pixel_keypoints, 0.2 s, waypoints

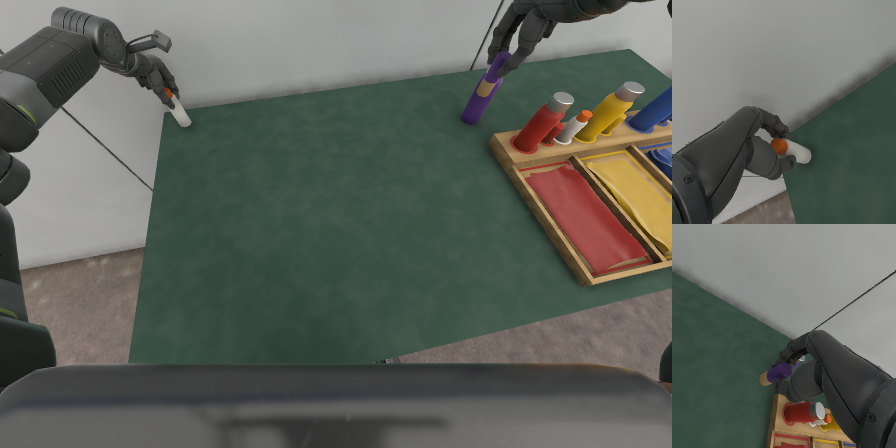R 289 -282 446, 0 37 93, -4 -93 37, 16, tips 15 30 124, 24 62 125, 6 61 125, -10 43 56, -22 42 51. L -427 -323 660, 1 47 88, 20 87 -46, 23, tips 15 -28 124, 24 -65 125, 6 -68 125, -10 -40 58, -21 -40 53. Base. Head 0 57. Camera 1315, 0 -47 -88

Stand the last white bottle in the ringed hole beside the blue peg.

R718135500665264506661252494t501516495i499493497m500492496r500500500l500500500 L298226470331310480332299470t502475492i498511497m500512495r500499498l500499499
